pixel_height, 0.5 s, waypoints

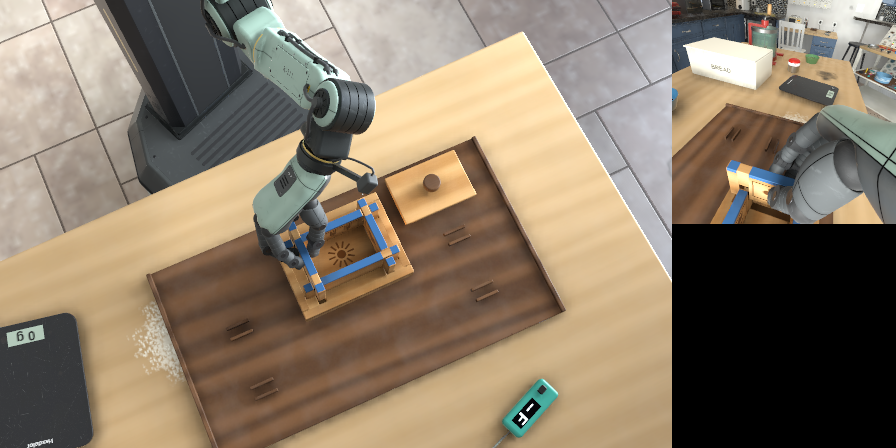R -54 1187 277, 19 89 -42, -93 2 -37, 7, tips 19 41 148, 31 66 150, 8 68 150, -14 52 67. Base. Camera 1315, 0 96 26, 100 0 0

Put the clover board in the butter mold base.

R301254110500500500493t501511497i499494498m499495498r500499501 B500500500
